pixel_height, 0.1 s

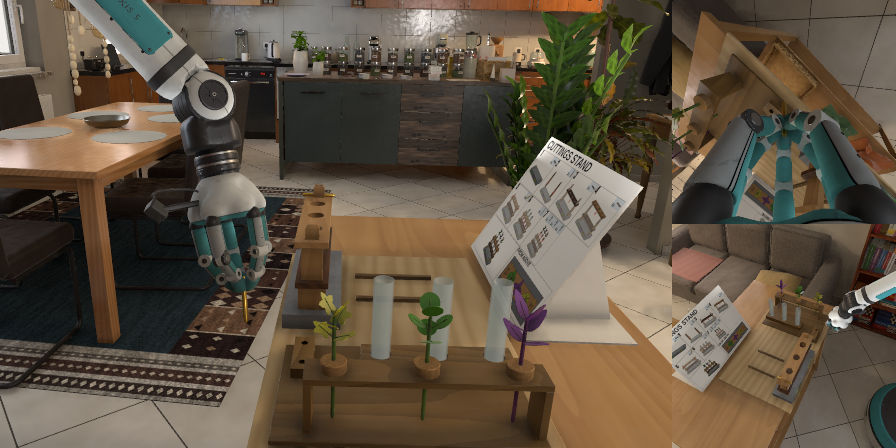R -122 331 723, 22 94 -26, 30 19 94, 2, tips 0 -9 145, 9 -3 145, 5 8 146, -5 7 145, -8 -3 146. Base. Camera 475, 1 32 95, 100 -2 0

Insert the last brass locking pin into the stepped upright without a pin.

R233274148474474506498t500511493i487505491m490486488r508489491l514505490 B500500500
